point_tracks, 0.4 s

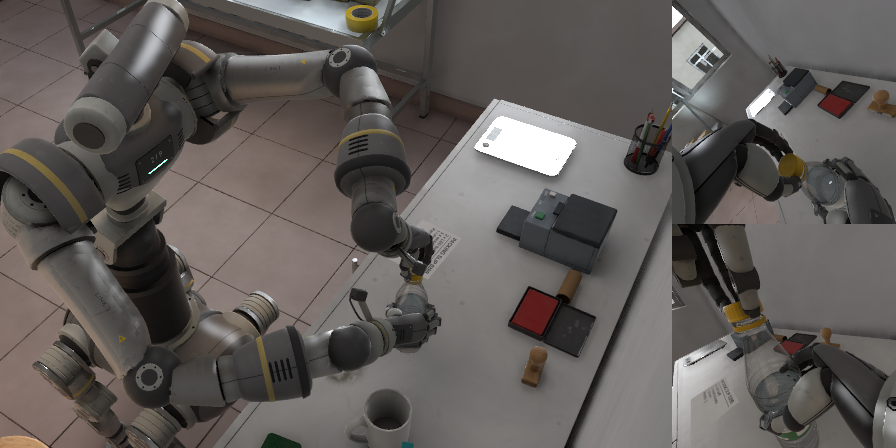R 140 157 1223, 13 -22 97, 99 7 -12, 54, tips 13 6 105, 18 71 106, 3 73 105, -11 70 102, -23 70 92. L 136 79 1146, 4 70 71, -63 57 -53, 24, tips 13 -21 104, 20 -58 106, 5 -57 105, -9 -35 47, -18 -35 43. Camera 1093, -3 -70 -71
0: (408.9, 332.3, 1.107)
1: (390.4, 305.9, 1.228)
2: (430.3, 309.5, 1.219)
3: (0.013, 0.006, 0.105)
4: (0.018, 0.071, 0.106)
5: (0.003, 0.073, 0.105)
6: (-0.011, 0.070, 0.102)
7: (-0.023, 0.070, 0.092)
10: (416.6, 219.9, 1.061)
11: (405.8, 276.4, 1.134)
12: (420.2, 261.0, 1.158)
13: (0.013, -0.021, 0.104)
14: (0.020, -0.058, 0.106)
15: (0.005, -0.057, 0.105)
16: (-0.009, -0.035, 0.047)
17: (-0.018, -0.035, 0.043)

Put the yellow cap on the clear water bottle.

0: (409.0, 332.4, 1.108)
1: (394.9, 306.3, 1.227)
2: (426.0, 309.1, 1.220)
3: (0.014, 0.036, 0.100)
4: (0.017, 0.055, 0.104)
5: (0.003, 0.066, 0.105)
6: (-0.010, 0.065, 0.101)
10: (416.5, 220.1, 1.062)
11: (405.9, 271.7, 1.143)
12: (420.1, 266.2, 1.151)
13: (0.016, -0.049, 0.093)
14: (0.018, -0.042, 0.101)
15: (0.004, -0.044, 0.100)
